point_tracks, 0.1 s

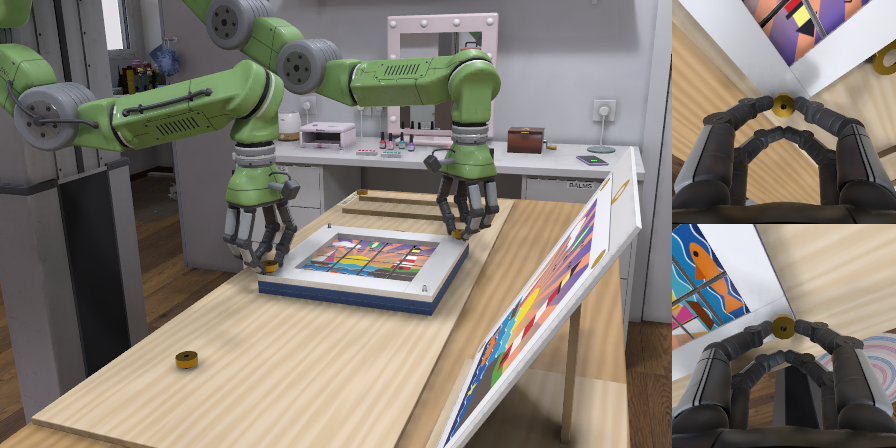R -114 54 1016, 2 96 29, -71 22 -67, 19, tips 18 -18 147, 18 18 147, -18 6 143, -18 -5 142. L 225 7 1139, 2 96 29, -49 -24 84, 19, tips 18 17 146, 18 -18 147, -18 -5 142, -18 6 142. Base. Camera 400, -3 -96 -29
0: (256.1, 182.1, 0.982)
1: (270.5, 254.9, 1.029)
2: (250.6, 261.4, 1.003)
3: (0.018, -0.018, 0.147)
4: (0.018, 0.018, 0.147)
5: (-0.018, 0.006, 0.143)
6: (-0.018, -0.005, 0.142)
10: (468.0, 158.4, 1.104)
11: (458.2, 224.1, 1.155)
12: (473.2, 229.8, 1.122)
13: (0.018, 0.017, 0.146)
14: (0.018, -0.018, 0.147)
15: (-0.018, -0.005, 0.142)
16: (-0.018, 0.006, 0.142)
base: (0.000, 0.000, 0.000)

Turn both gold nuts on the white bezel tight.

0: (262.1, 181.0, 0.986)
1: (274.4, 255.8, 1.024)
2: (259.2, 257.6, 1.018)
3: (0.019, -0.002, 0.140)
4: (0.018, -0.005, 0.138)
5: (-0.018, -0.002, 0.139)
6: (-0.018, 0.004, 0.138)
10: (470.4, 159.2, 1.097)
11: (466.7, 226.0, 1.143)
12: (469.6, 230.2, 1.120)
13: (0.018, 0.001, 0.140)
14: (0.018, 0.006, 0.137)
15: (-0.018, 0.004, 0.138)
16: (-0.018, -0.004, 0.138)
